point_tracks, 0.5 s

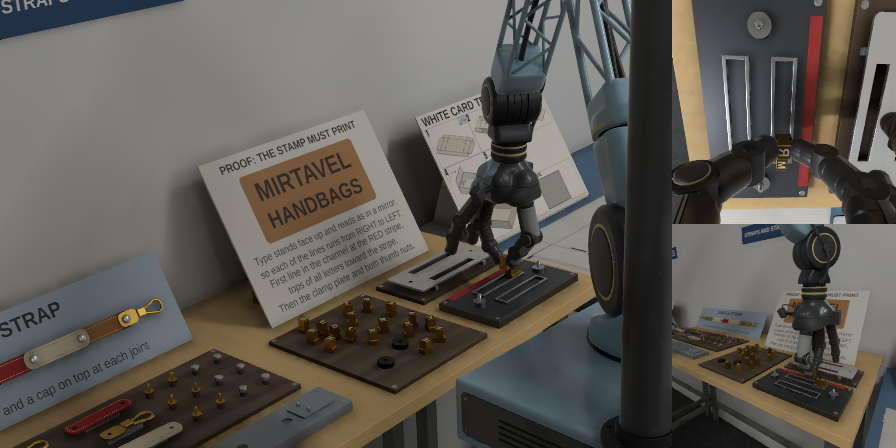R 294 51 1951, 2 93 38, -72 -25 65, 6, tips 0 -16 176, 30 94 177, 0 13 178, -30 94 177. Base. Camera 809, -6 -93 -35
0: (506.3, 187.8, 1.906)
1: (510.0, 254.4, 1.943)
2: (497.7, 250.4, 1.960)
3: (0.000, -0.016, 0.176)
4: (0.030, 0.094, 0.177)
5: (0.000, 0.013, 0.178)
6: (-0.030, 0.094, 0.177)
base: (0.000, 0.000, 0.000)

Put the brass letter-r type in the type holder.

0: (506.6, 200.5, 1.913)
1: (508.8, 266.1, 1.952)
2: (499.6, 263.0, 1.965)
3: (0.000, -0.005, 0.171)
5: (0.000, -0.006, 0.170)
